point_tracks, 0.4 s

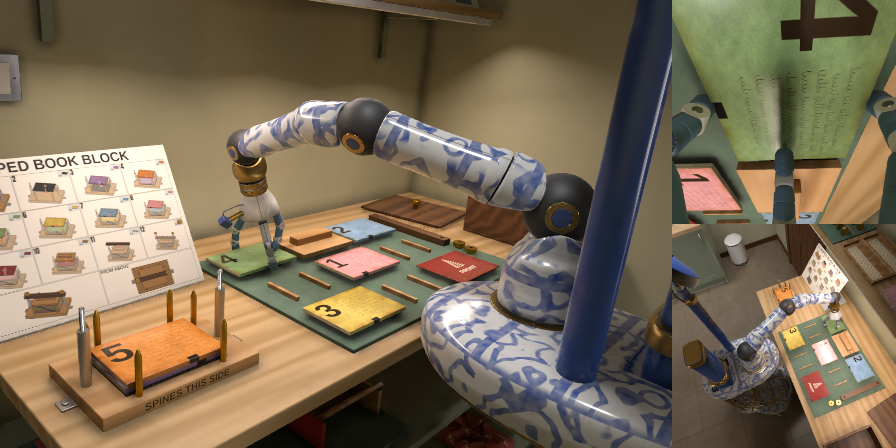R -155 56 1316, 13 86 49, -25 -45 86, 96, tips 0 -71 146, 69 42 145, -13 8 147. Base. Camera 508, 8 -95 -31
0: (256.5, 201.5, 1.257)
1: (271.0, 260.5, 1.266)
2: (263.2, 235.7, 1.366)
3: (0.000, -0.071, 0.146)
4: (0.069, 0.042, 0.145)
5: (-0.013, 0.008, 0.147)
base: (0.000, 0.000, 0.000)

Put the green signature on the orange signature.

0: (256.9, 185.5, 1.246)
1: (271.0, 243.4, 1.262)
2: (264.1, 222.8, 1.348)
3: (0.000, -0.060, 0.148)
4: (0.063, 0.032, 0.148)
